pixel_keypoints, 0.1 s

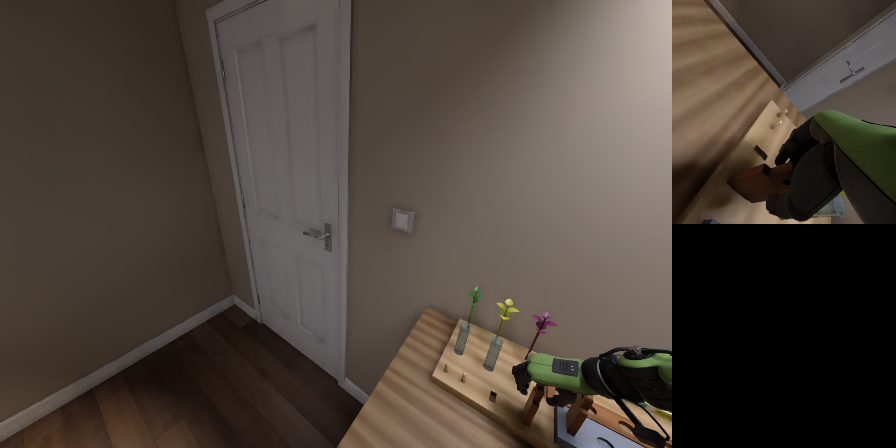R 456 383 550, 18 80 57, -77 -25 59, 32, tips 15 24 125, 24 70 125, 6 70 125, -10 40 66. Base. Head -1 23. Camera 676, 0 -92 -39

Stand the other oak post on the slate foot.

R717714500711761505689742495t500506500i500495500m500495500r500500500 B500500500
